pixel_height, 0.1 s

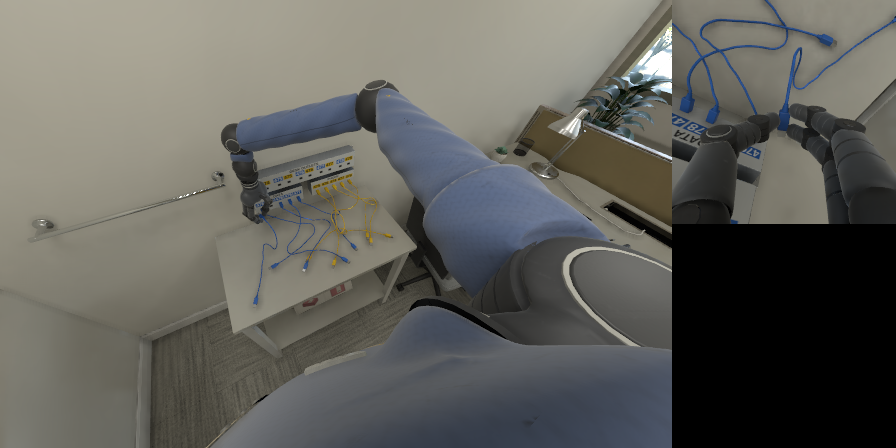R -322 729 633, -6 100 4, -60 -1 -80, 9, tips 0 -17 176, 15 16 178, -15 14 178. Base. Head -27 51. Camera 922, 0 78 63, 100 0 0

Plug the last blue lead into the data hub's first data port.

R268211176499534498491t500516493i500487495m500488495 B500500500
